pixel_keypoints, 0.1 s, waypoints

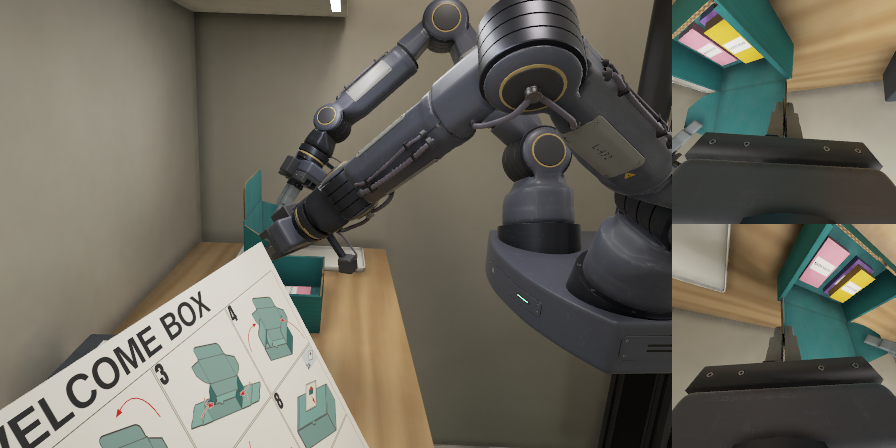R -122 -27 1071, -52 85 -7, 52 24 -82, 2. L -125 61 850, -66 49 56, -54 20 -82, 2. Base. Camera 1222, 4 -97 -26

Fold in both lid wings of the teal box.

R475412480442479497445484489 L479495533427553511431549508 B501500500
